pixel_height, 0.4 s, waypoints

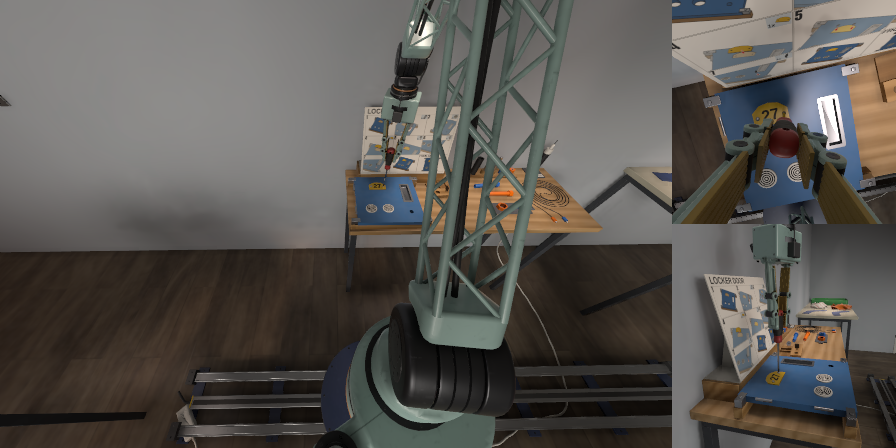R 230 547 832, 0 100 2, 94 0 -34, 31. Base. Camera 774, 0 77 64, 100 0 0

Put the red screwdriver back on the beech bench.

R389153233500495500491 B500499500
